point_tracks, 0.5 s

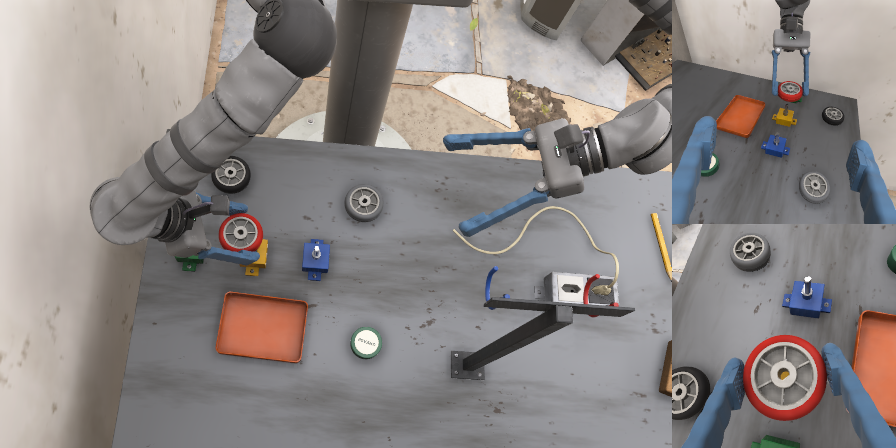R -160 16 1069, 52 14 84, 27 91 -32, 72. L 180 -58 917, -92 23 33, -9 -92 39, 124. Camera 1130, 7 -35 -93
0: (190.1, 222.7, 0.969)
1: (234.9, 208.1, 1.084)
2: (246.8, 258.0, 1.055)
10: (543.8, 161.5, 0.878)
11: (451.1, 140.2, 0.945)
12: (467.8, 228.8, 0.889)

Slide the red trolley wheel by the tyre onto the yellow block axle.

0: (207.9, 239.7, 0.979)
1: (238.8, 217.3, 1.097)
2: (263.9, 255.5, 1.076)
10: (543.9, 161.5, 0.878)
11: (451.1, 140.2, 0.945)
12: (467.9, 228.8, 0.889)
